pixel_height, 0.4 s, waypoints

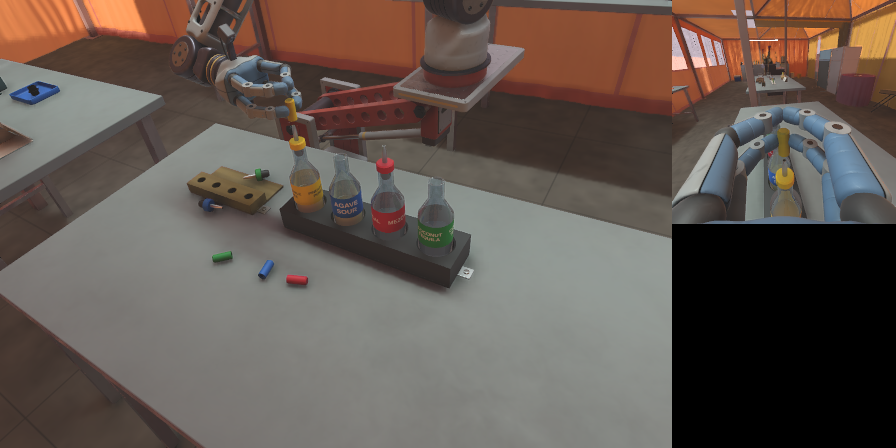R -123 318 681, 73 4 -68, -68 0 -73, 0, tips 18 -6 144, 18 5 144, -18 12 146, -18 -13 146. Base. Camera 582, -9 66 75, 99 13 0

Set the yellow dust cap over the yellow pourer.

R285103252500500500501t500499500i500500500m500493498r500507497 B500500501
